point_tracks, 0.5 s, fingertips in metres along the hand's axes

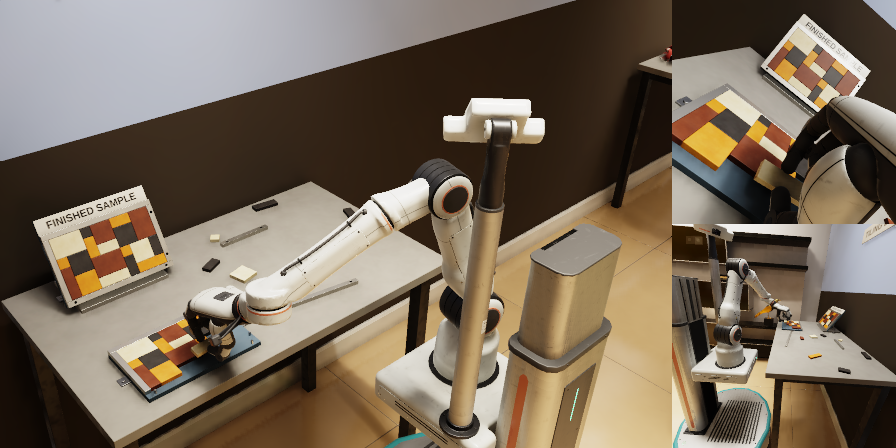R -287 270 1647, -20 74 65, -69 -57 44, 9, tips 24 45 154, 25 85 156, 9 64 89, -14 61 80, -31 60 72. Base. Camera 1982, 2 -86 -52
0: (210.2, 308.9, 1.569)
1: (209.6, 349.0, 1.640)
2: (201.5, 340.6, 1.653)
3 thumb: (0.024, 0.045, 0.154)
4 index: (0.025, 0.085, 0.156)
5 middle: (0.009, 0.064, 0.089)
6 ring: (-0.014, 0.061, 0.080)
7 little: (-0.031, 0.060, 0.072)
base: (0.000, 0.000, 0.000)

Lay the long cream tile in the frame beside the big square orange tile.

0: (201.8, 320.0, 1.543)
1: (200.8, 358.4, 1.618)
2: (195.8, 352.1, 1.627)
3 thumb: (0.025, 0.055, 0.150)
4 index: (0.027, 0.076, 0.152)
6 ring: (-0.015, 0.060, 0.080)
